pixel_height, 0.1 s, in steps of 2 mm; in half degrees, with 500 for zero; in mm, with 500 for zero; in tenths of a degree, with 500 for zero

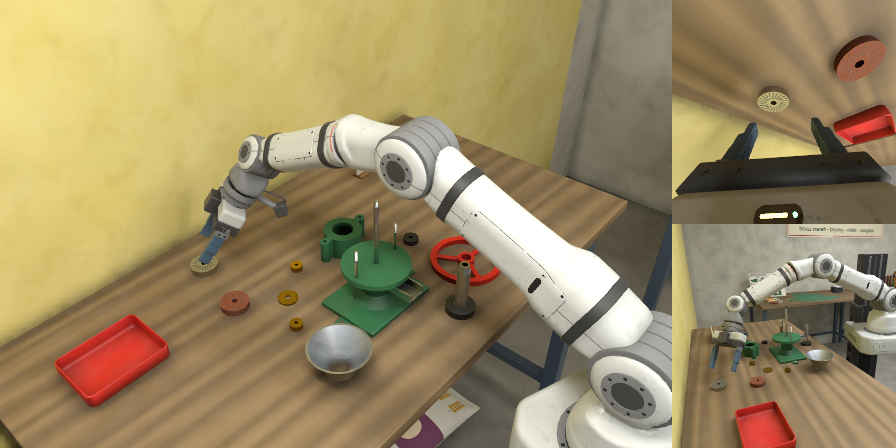R -281 813 1023, -56 82 -8, 12 -1 -99, 76. Base. Camera 1709, -2 60 80, 100 3 0

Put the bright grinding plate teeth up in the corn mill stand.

R203241444501509500500 B500500500
